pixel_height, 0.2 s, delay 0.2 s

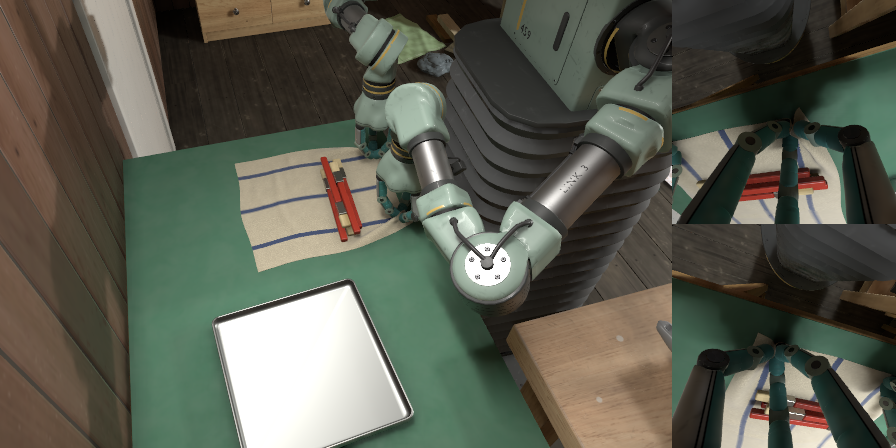R 81 736 817, 0 100 -5, 6 -5 -100, 10, tips 0 -22 143, 5 -7 146, -5 -7 146. L 117 735 666, -2 100 5, 49 5 -87, 8, tips 0 21 142, 5 5 147, -4 6 146. Base. Camera 753, 0 76 65, 100 0 0

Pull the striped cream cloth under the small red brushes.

R367150031500500500522t500509496i469492477m531492477 L390205032500500500523t500491496i469509477m530508476 B500500500
